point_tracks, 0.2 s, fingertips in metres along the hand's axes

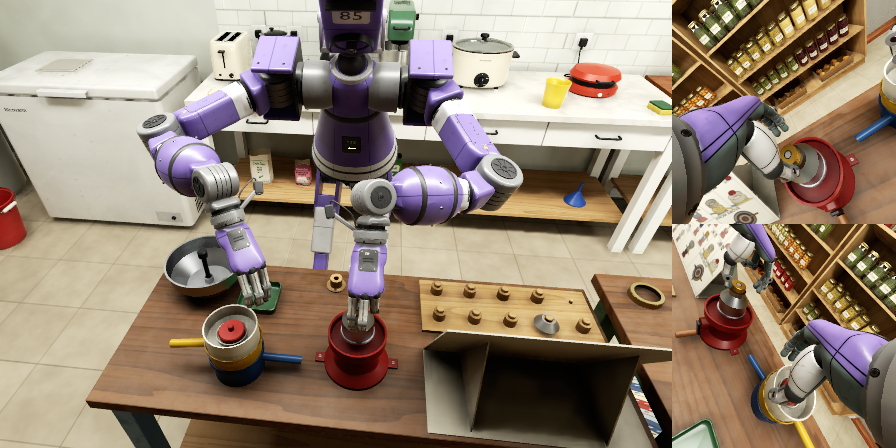R -163 126 852, 0 79 62, 49 54 -68, 56, tips 15 12 124, 21 82 125, 4 83 125, -13 83 122. L 44 167 817, 0 78 62, 9 -62 78, 57, tips 15 -10 124, 24 -83 125, 6 -83 125, -10 -40 66. Base. Camera 827, 0 -79 -62
0: (246.8, 240.0, 0.778)
1: (248.1, 273.6, 0.878)
2: (261.6, 297.3, 0.826)
3 thumb: (0.015, 0.012, 0.124)
4 index: (0.021, 0.082, 0.125)
5 middle: (0.004, 0.083, 0.125)
6 ring: (-0.013, 0.083, 0.122)
10: (359.7, 264.3, 0.743)
11: (358.4, 294.1, 0.848)
12: (356.4, 325.0, 0.787)
13 thumb: (0.015, -0.010, 0.124)
14 index: (0.024, -0.083, 0.125)
15 middle: (0.006, -0.083, 0.125)
16 ring: (-0.010, -0.040, 0.066)
base: (0.000, 0.000, 0.000)

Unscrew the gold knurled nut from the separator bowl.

0: (246.6, 239.9, 0.778)
1: (247.9, 273.4, 0.878)
2: (261.5, 297.3, 0.826)
10: (357.1, 267.6, 0.736)
11: (356.0, 297.3, 0.840)
12: (353.8, 328.7, 0.780)
15 middle: (0.006, -0.082, 0.125)
16 ring: (-0.010, -0.040, 0.065)
